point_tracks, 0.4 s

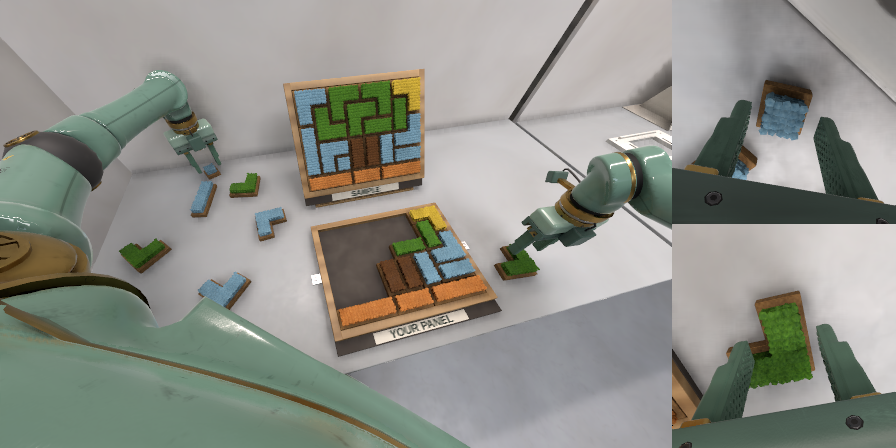R 432 51 505, 0 58 81, 99 -13 9, 50. L -394 -183 690, 0 59 81, 77 -52 38, 50. Base. Head 26 54. Camera 485, 0 -58 -81
0: (572.9, 212.4, 0.407)
1: (512.7, 247.6, 0.501)
2: (541.1, 243.4, 0.508)
10: (185.9, 127.3, 0.593)
11: (217.9, 159.0, 0.703)
12: (195.5, 168.5, 0.676)
base: (0.000, 0.000, 0.000)
head: (0.449, 0.950)

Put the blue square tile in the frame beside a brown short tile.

0: (573.2, 212.6, 0.407)
1: (512.9, 247.7, 0.501)
2: (541.3, 243.6, 0.507)
10: (186.8, 129.6, 0.597)
11: (218.4, 160.7, 0.708)
12: (196.2, 170.2, 0.681)
